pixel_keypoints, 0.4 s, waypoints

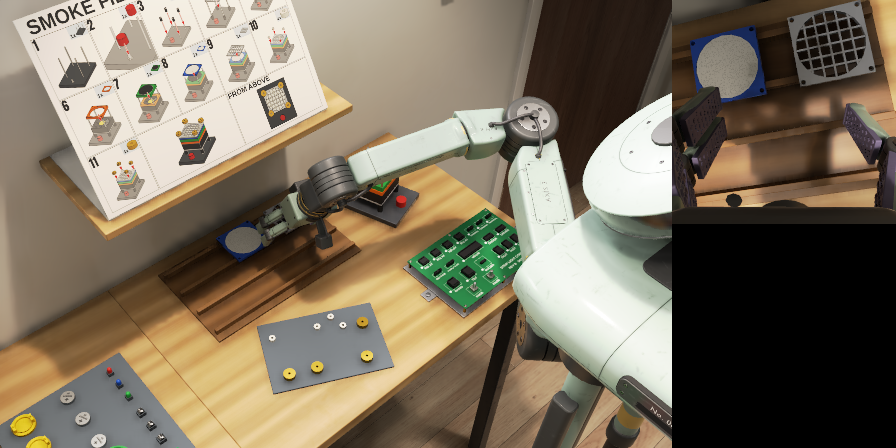R -93 5 1515, -36 31 88, 86 -27 44, 96. Base. Camera 1164, 1 -70 -71

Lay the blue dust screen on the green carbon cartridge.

R435491503390534502439493504
